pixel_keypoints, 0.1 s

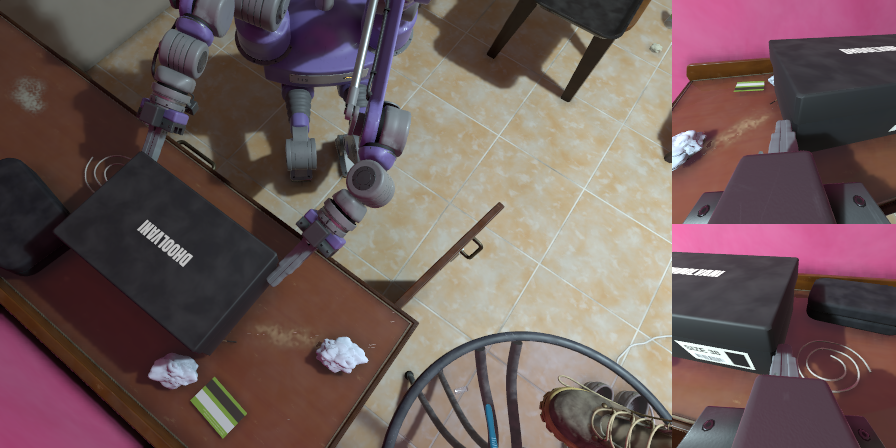R -370 -95 843, -39 91 16, -88 -41 22, 0. L -109 97 783, -71 69 15, -67 -72 16, 0. Camera 1545, 5 -37 -93

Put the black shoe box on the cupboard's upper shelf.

R327330480312424479301417480 L482503479430563480439580479
